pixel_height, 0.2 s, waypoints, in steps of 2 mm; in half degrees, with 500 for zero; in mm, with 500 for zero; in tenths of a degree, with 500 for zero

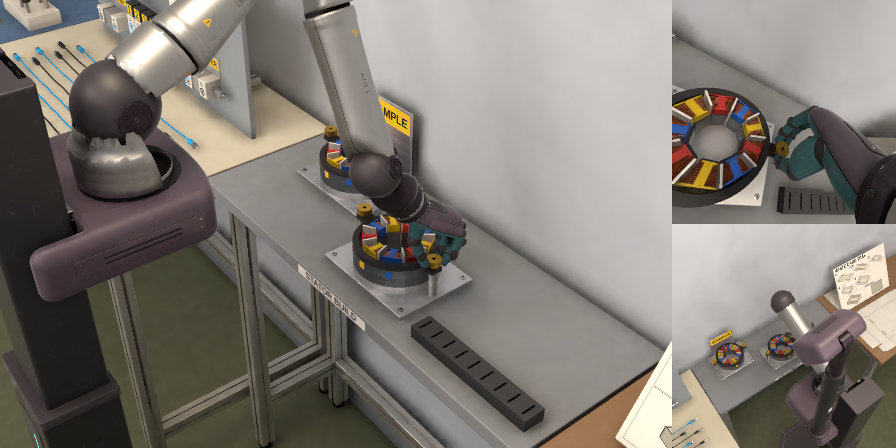R 141 871 1111, 0 100 1, 93 0 37, 16, tips 13 29 123, 24 59 124, 8 62 125, -10 42 56, -22 42 51. Base. Camera 1806, -1 58 81, 100 2 0

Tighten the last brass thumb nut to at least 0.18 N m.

R433257468500527500485t507529488i497488495m498482491r500501499l500500500 B500500500
